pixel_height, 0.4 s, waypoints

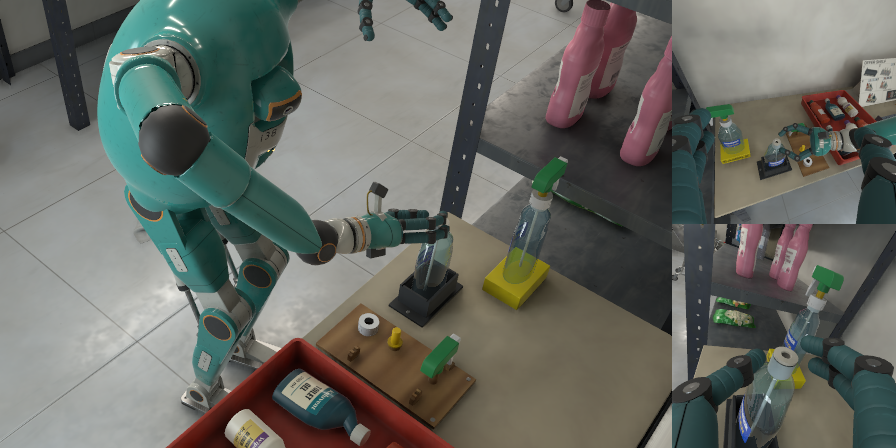R 214 881 983, 85 18 49, 52 -38 -76, 35, tips 0 -25 145, 12 23 146, -12 30 146. L 148 597 1141, 44 42 -79, -87 -5 -50, 126, tips 0 75 145, 12 -74 147, -12 -74 147. Base. Camera 1090, 4 68 74, 100 -6 0

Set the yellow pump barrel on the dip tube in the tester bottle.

R423217218500500500498t500500500i500501500m500495500 L405024494 B500500500
